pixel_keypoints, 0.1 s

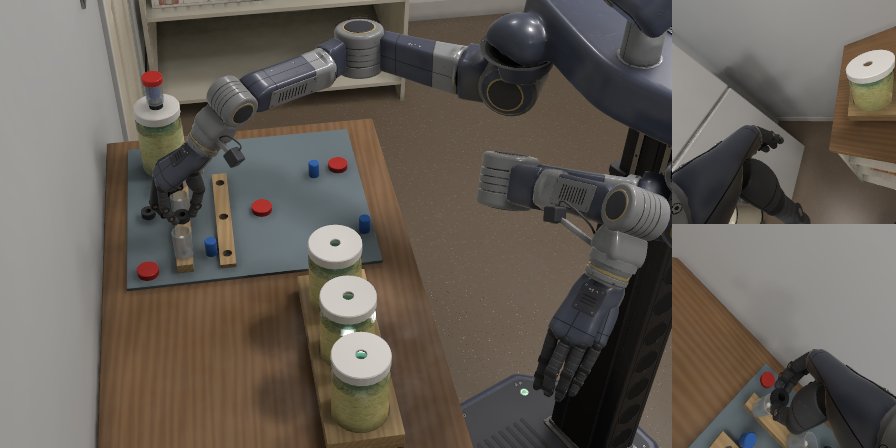R -278 -18 1739, 0 74 67, -94 24 -26, 19, tips 15 28 124, 23 60 126, 6 63 125, -10 41 57, -21 41 52. L 323 191 1382, 1 74 68, 61 -54 58, 96, tips 15 12 123, 21 -106 124, 4 -106 125, -13 -107 122, -28 -104 102. Base. Camera 2158, 0 -74 -67

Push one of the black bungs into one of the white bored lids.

R354412475367488475355496476t502518495i498490497m500492497r500501499l500501499 L737613500 B500500500
